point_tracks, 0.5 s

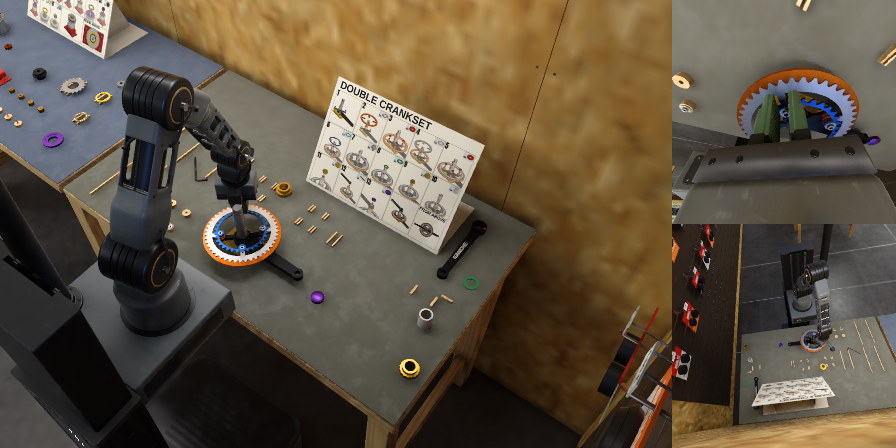R -240 -47 1580, 0 63 78, 100 2 -1, 14. Base. Camera 1273, 0 -63 -78
0: (233.5, 171.5, 1.486)
1: (232.6, 204.3, 1.580)
2: (246.3, 204.6, 1.579)
base: (0.000, 0.000, 0.000)

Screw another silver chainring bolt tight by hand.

0: (227.4, 174.0, 1.481)
1: (229.9, 211.5, 1.565)
2: (237.7, 202.4, 1.584)
